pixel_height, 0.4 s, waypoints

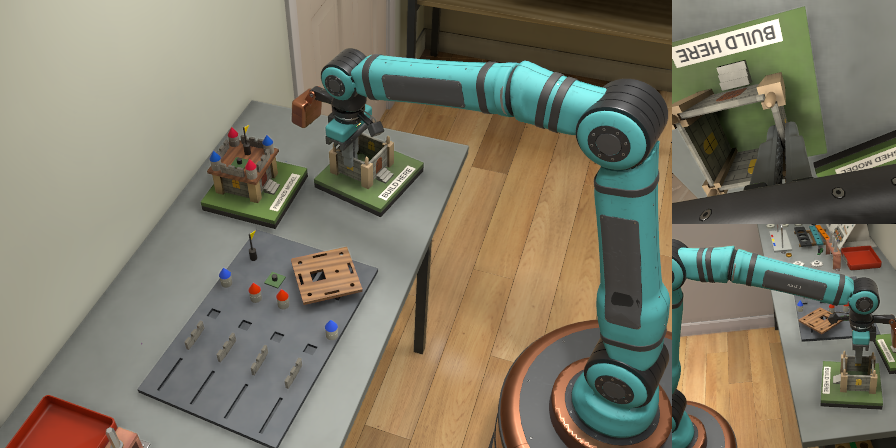R -19 1132 1317, 0 100 0, -58 0 -82, 5. Camera 1214, -3 71 70, 100 4 0

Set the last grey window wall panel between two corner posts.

R350160078500500500495
